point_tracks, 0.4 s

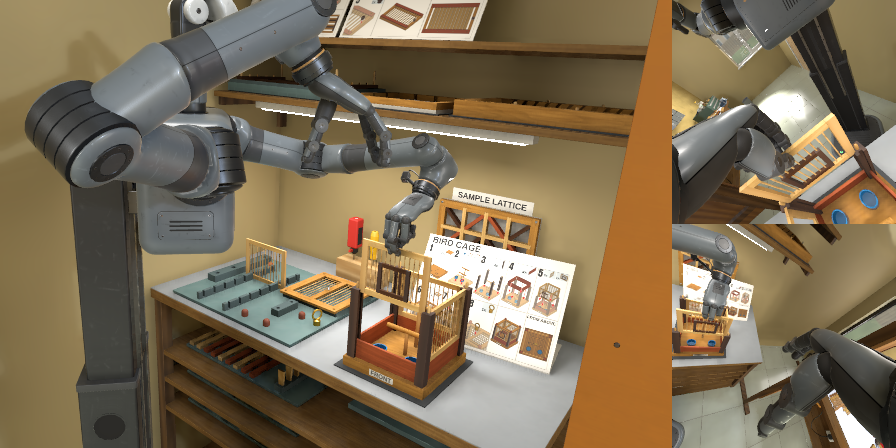R 13 -111 881, -6 96 29, 98 -1 22, 96, tips 17 -13 122, 29 106 123, 6 107 125, -18 107 121. L 140 56 1257, -12 97 23, 67 -9 74, 0, tips 17 -38 123, 24 -55 125, 6 -54 125, -13 -36 61. Camera 1588, 6 -96 -29
0: (347.7, 79.0, 0.847)
1: (308.0, 154.3, 0.868)
2: (377.2, 155.7, 0.894)
3: (0.017, -0.013, 0.122)
4: (0.029, 0.106, 0.123)
5: (0.006, 0.107, 0.125)
6: (-0.018, 0.107, 0.121)
10: (402.6, 196.7, 1.230)
11: (397.7, 246.7, 1.265)
12: (392.5, 247.8, 1.250)
13: (0.017, -0.038, 0.123)
14: (0.024, -0.055, 0.125)
15: (0.006, -0.054, 0.125)
16: (-0.013, -0.036, 0.061)

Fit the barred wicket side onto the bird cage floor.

0: (347.7, 79.0, 0.847)
1: (307.9, 154.4, 0.868)
2: (377.2, 155.7, 0.894)
4: (0.029, 0.106, 0.124)
10: (401.8, 206.6, 1.237)
11: (396.9, 256.0, 1.271)
12: (391.9, 257.2, 1.257)
13: (0.022, -0.068, 0.108)
14: (0.023, -0.038, 0.118)
15: (0.006, -0.038, 0.116)
